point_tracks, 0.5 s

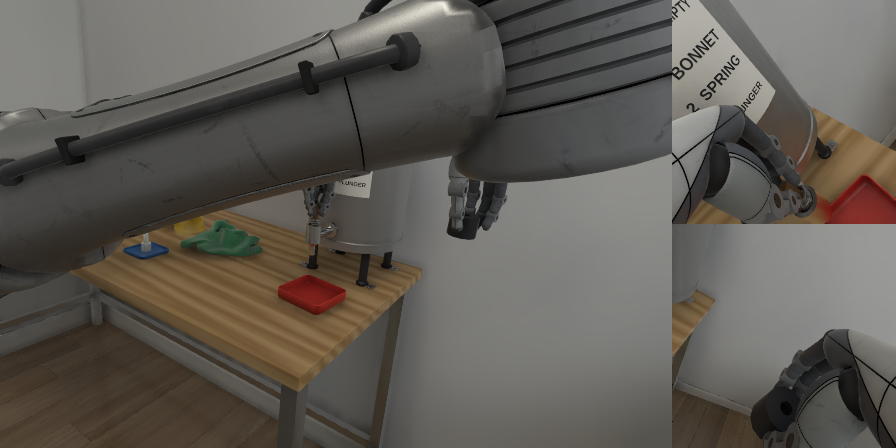R 199 -6 627, -11 95 28, 68 -14 72, 36, tips 15 26 134, 25 79 135, 6 78 135, -11 73 132. L -44 -33 876, -11 95 29, -73 12 -67, 4, tips 17 -40 134, 25 -61 136, 6 -60 136, -11 -54 132. Camera 1226, 10 -95 -29
0: (479.3, 141.4, 0.593)
1: (455.0, 221.9, 0.607)
2: (471.0, 217.1, 0.647)
3: (0.015, 0.026, 0.134)
4: (0.025, 0.079, 0.135)
5: (0.006, 0.078, 0.135)
6: (-0.011, 0.073, 0.132)
10: (320.0, 152.6, 0.841)
11: (310.4, 208.5, 0.868)
12: (318.8, 207.4, 0.884)
13: (0.017, -0.040, 0.134)
14: (0.025, -0.061, 0.136)
15: (0.006, -0.060, 0.136)
16: (-0.011, -0.054, 0.132)

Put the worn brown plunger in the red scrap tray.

0: (479.2, 141.2, 0.593)
1: (457.2, 221.1, 0.612)
2: (468.9, 217.6, 0.642)
3: (0.013, 0.058, 0.123)
4: (0.023, 0.057, 0.129)
5: (0.006, 0.067, 0.132)
10: (325.2, 131.1, 0.804)
11: (315.4, 190.0, 0.832)
12: (323.3, 189.6, 0.844)
13: (0.018, -0.046, 0.133)
14: (0.025, -0.058, 0.134)
15: (0.006, -0.057, 0.134)
16: (-0.011, -0.054, 0.131)
